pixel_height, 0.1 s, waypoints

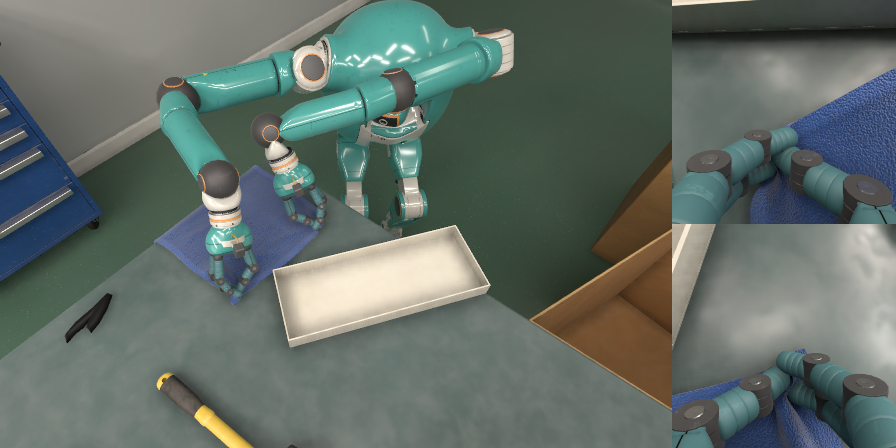R -210 753 401, 5 86 -51, -85 -23 -47, 0, tips 0 -5 144, 12 3 146, -12 10 145. L -57 753 572, 37 86 -36, -91 24 -35, 0, tips 0 1 144, 12 1 146, -12 -12 146. Camera 773, -1 80 60, 100 1 0

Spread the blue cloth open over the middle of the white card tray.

R237288014502500499501t500526483i500478488m500480490 L312222017500500502500t500476483i500520487m500524489
